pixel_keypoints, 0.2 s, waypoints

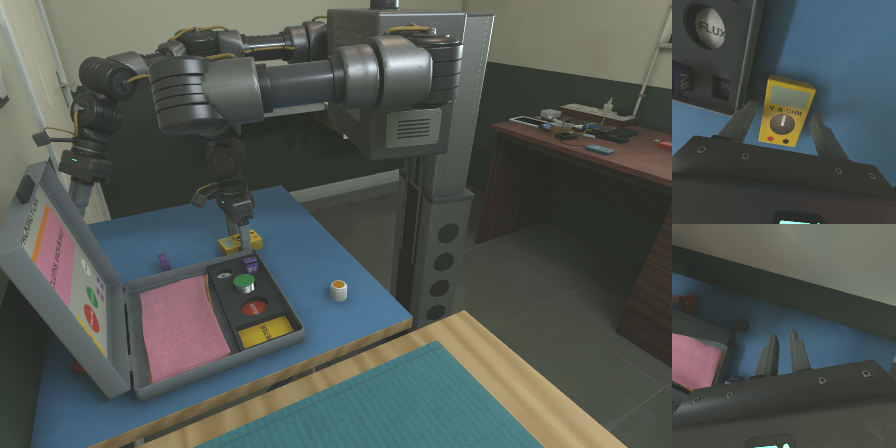R -551 -27 838, -26 96 6, -85 -26 47, 16. L -234 36 958, 0 87 49, -56 -41 72, 74. Base. Camera 1329, 0 -87 -49

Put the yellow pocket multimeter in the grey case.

R253398500 L396453500399513486407528515
